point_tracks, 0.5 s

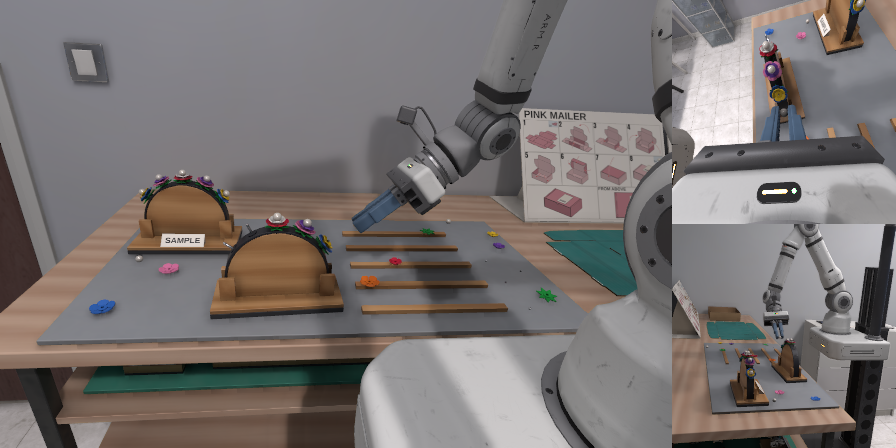R 40 -4 566, -79 59 15, -4 -31 95, 11. Base. Camera 367, 5 -91 -41
0: (425.8, 172.3, 0.547)
1: (362.0, 223.5, 0.551)
2: (359.8, 217.4, 0.581)
base: (0.000, 0.000, 0.000)

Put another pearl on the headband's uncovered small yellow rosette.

0: (419.9, 179.5, 0.547)
1: (353.4, 226.8, 0.546)
2: (350.9, 220.7, 0.573)
